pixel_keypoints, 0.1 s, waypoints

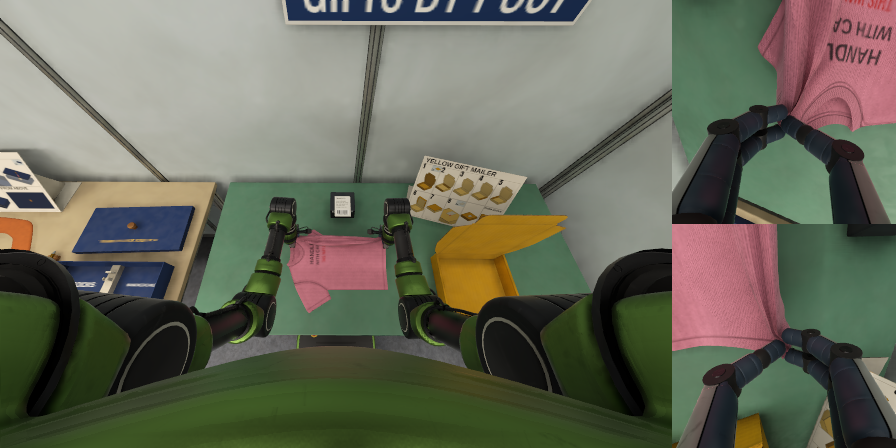R 204 57 967, 0 18 98, 1 -98 18, 0, tips 0 -7 142, 12 7 144, -12 7 144. L -178 54 969, 0 18 98, -1 98 -18, 0, tips 0 6 142, 12 -5 144, -12 -5 144. Base. Head 0 62. Camera 993, 0 -47 -88

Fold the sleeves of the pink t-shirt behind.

R553513489546521492546513491t500517490i500486493m500487494 L452509490458518491458512491t500484491i500514493m500514493 B500500500 E503500
